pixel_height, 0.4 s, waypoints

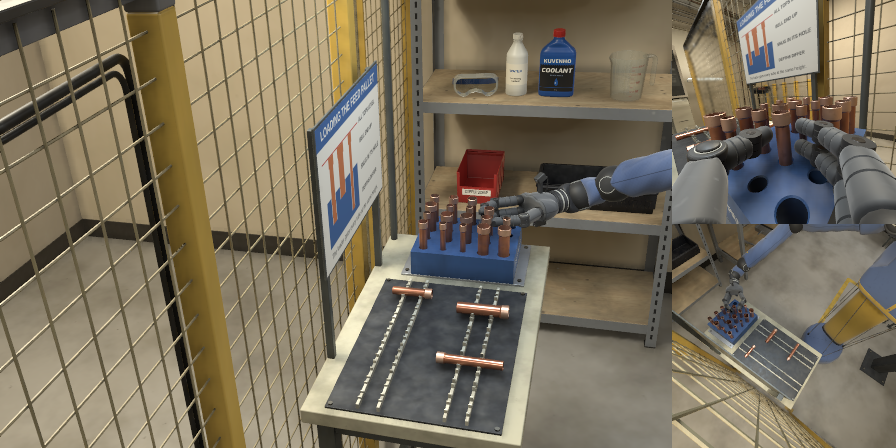R 317 875 1676, -91 -2 -41, -41 16 90, 28, tips 0 -26 177, 15 24 178, -15 25 178. Base. Camera 976, -3 46 89, 100 7 0

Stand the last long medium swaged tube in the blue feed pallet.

R496215104500500500501t500500500i500501500m500500500 B500500500
